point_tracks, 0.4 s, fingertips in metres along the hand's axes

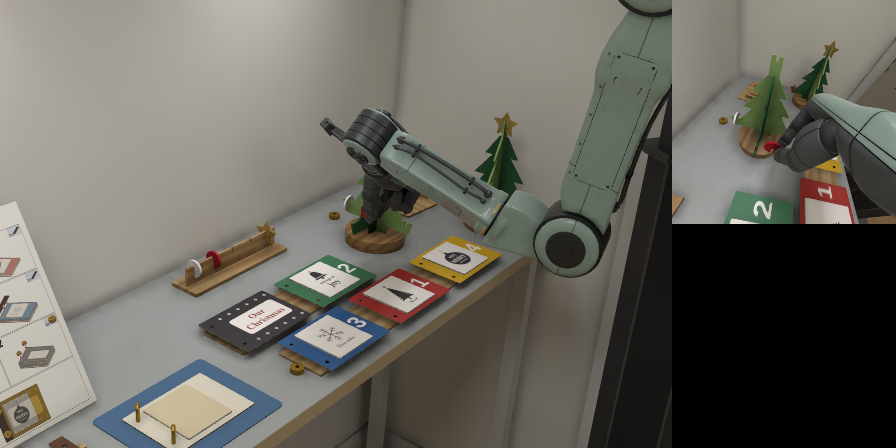R 73 -21 1773, -26 71 65, 74 -29 61, 0, tips 20 46 148, 22 64 150, 8 54 78, -13 50 69. Camera 862, 5 -90 -44
0: (395.9, 161.1, 1.694)
1: (371.7, 213.0, 1.767)
2: (379.7, 209.8, 1.779)
3 thumb: (0.020, 0.046, 0.148)
4 index: (0.022, 0.064, 0.150)
5 middle: (0.008, 0.054, 0.078)
6 ring: (-0.013, 0.050, 0.069)

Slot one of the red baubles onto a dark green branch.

0: (391.0, 160.8, 1.700)
1: (368.3, 213.0, 1.773)
2: (376.4, 209.8, 1.785)
3 thumb: (0.020, 0.052, 0.146)
4 index: (0.023, 0.058, 0.148)
